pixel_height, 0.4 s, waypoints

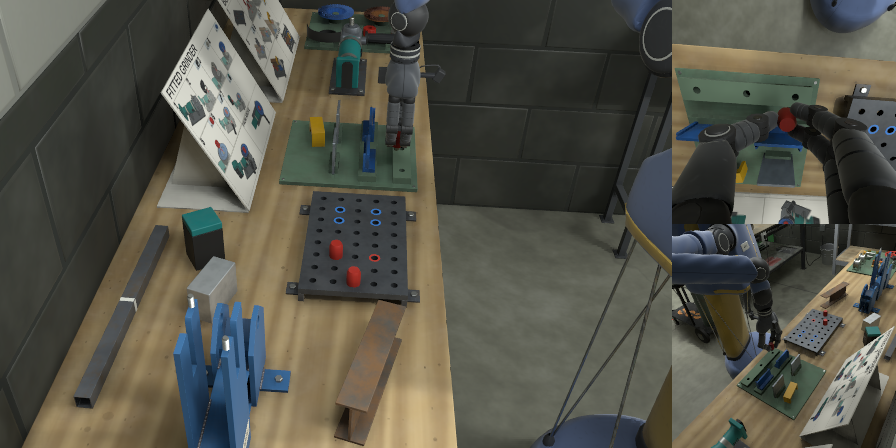R 153 776 1337, 0 100 0, -5 0 -100, 11, tips 0 -18 176, 15 17 178, -15 16 177. Camera 868, 2 61 79, 100 -3 0

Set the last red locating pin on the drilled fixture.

R390173094499501500489t500524489i500479491m500482493
